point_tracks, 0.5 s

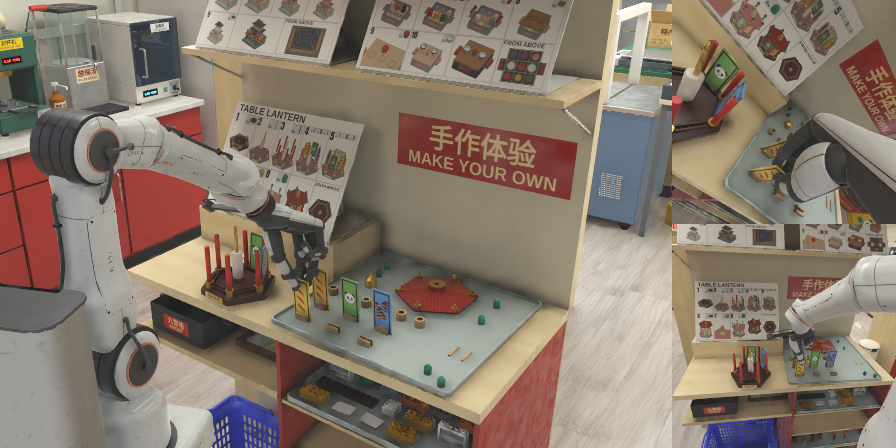R -81 120 1554, 20 95 22, 62 -30 72, 5, tips 21 54 177, 34 80 178, 9 80 178, -14 57 94, -30 56 85. Base. Camera 831, 0 -92 -39
0: (286.2, 225.5, 1.527)
1: (294.1, 280.2, 1.544)
2: (301.8, 276.1, 1.563)
3: (0.021, 0.054, 0.177)
4: (0.034, 0.080, 0.178)
5: (0.009, 0.080, 0.178)
6: (-0.014, 0.057, 0.094)
7: (-0.030, 0.056, 0.085)
base: (0.000, 0.000, 0.000)

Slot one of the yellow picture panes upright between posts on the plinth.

0: (286.2, 225.8, 1.526)
1: (295.0, 280.0, 1.546)
2: (301.0, 276.8, 1.560)
3: (0.022, 0.064, 0.174)
4: (0.033, 0.075, 0.177)
5: (0.009, 0.075, 0.177)
6: (-0.014, 0.057, 0.090)
7: (-0.029, 0.056, 0.082)
